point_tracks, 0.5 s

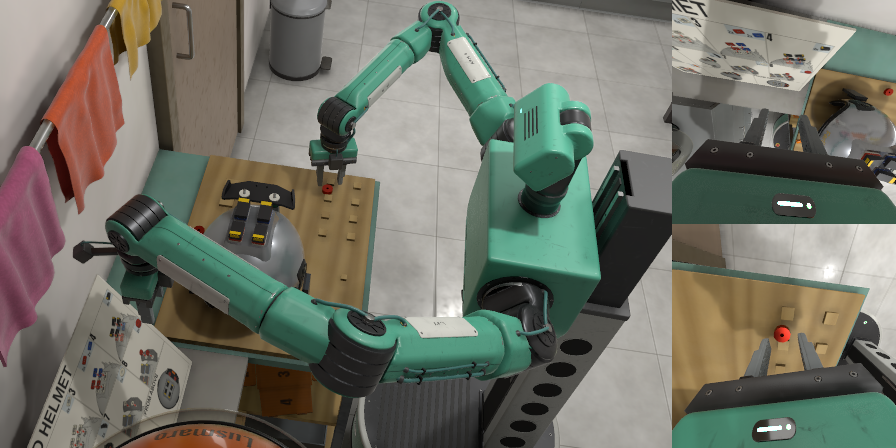R -15 -112 1796, -9 65 75, 98 -9 19, 41. L -314 136 1217, -9 65 76, 11 -75 65, 45. Base. Camera 1350, 10 -65 -75
0: (333.0, 143.5, 1.706)
1: (317.1, 179.6, 1.790)
2: (340.6, 177.8, 1.802)
10: (143.3, 259.9, 1.126)
11: (156.4, 287.4, 1.238)
12: (145.7, 318.7, 1.196)
base: (0.000, 0.000, 0.000)

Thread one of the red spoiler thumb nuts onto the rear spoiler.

0: (331.0, 151.9, 1.727)
1: (315.4, 187.2, 1.811)
2: (338.7, 185.4, 1.823)
10: (143.4, 259.9, 1.126)
11: (156.4, 287.3, 1.239)
12: (145.8, 318.6, 1.196)
